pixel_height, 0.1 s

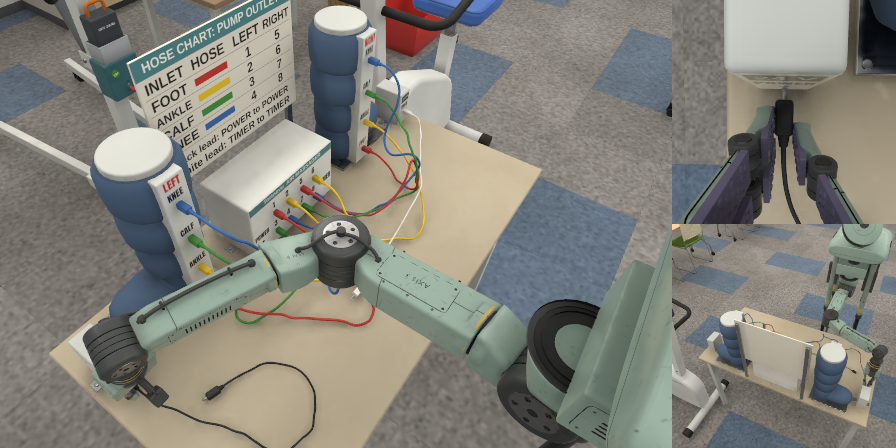R -359 855 347, -24 95 18, 58 0 82, 13. Base. Camera 913, 1 76 65, 100 -2 0

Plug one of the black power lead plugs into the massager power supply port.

R129379058500500500494
